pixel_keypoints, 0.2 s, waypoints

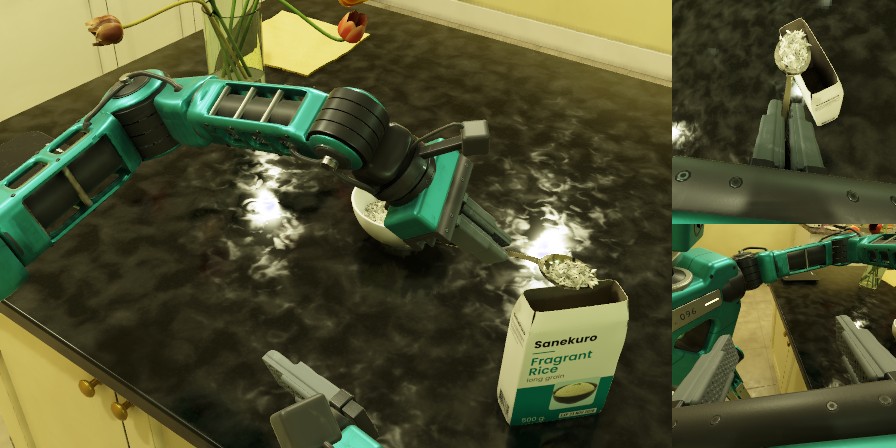R -72 132 505, -60 -27 76, 71 -61 34, 94. L 163 23 812, 73 53 44, -32 82 -47, 8. Camera 716, 0 -80 -60

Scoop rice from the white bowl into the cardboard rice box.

R498905500 L578444487653541501658515493
